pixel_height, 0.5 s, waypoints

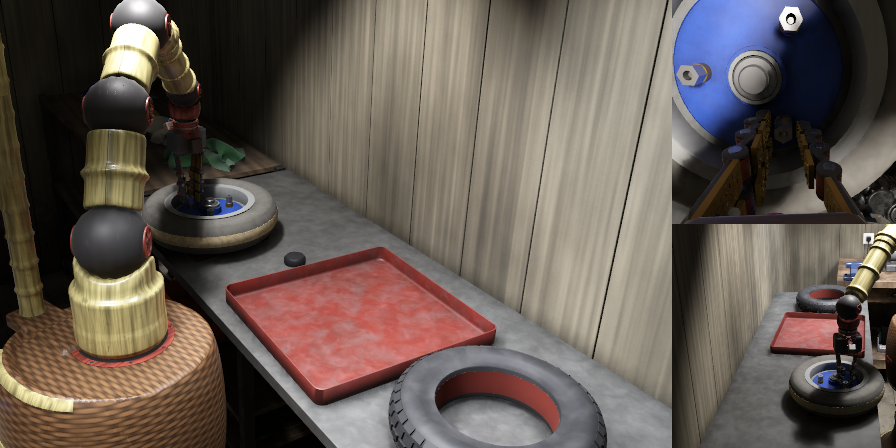R -364 739 1764, 0 100 0, -70 0 -72, 25. Base. Camera 849, 1 42 91, 100 -3 0

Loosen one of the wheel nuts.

R189193110500504500475 B500500500
